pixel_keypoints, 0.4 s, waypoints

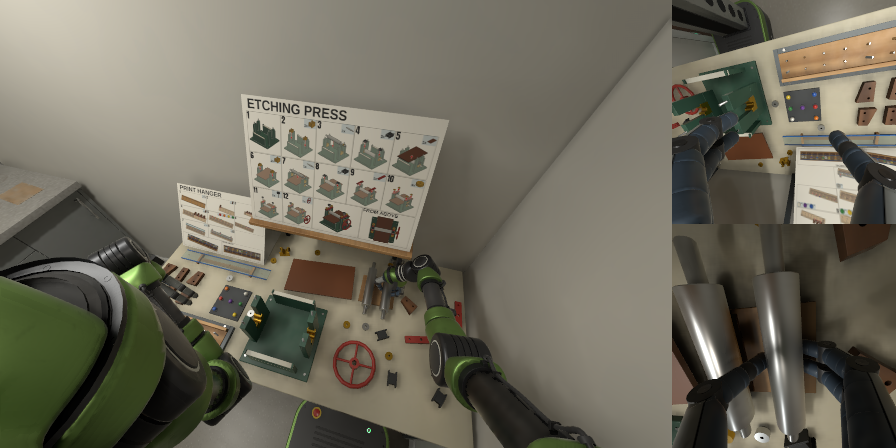R 207 268 1008, -12 61 78, 96 28 -8, 30, tips 0 -23 144, 12 24 146, -12 24 146. L -458 193 724, 25 61 75, -83 -26 49, 99, tips 0 59 145, 12 -57 147, -12 -57 147. Base. Camera 1835, 0 -64 -77

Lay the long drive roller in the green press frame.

R560576473545593476554596479t500532485i500474490m500474490 L310569498332585501356610497t500501501i500500500m500500500 B500499500
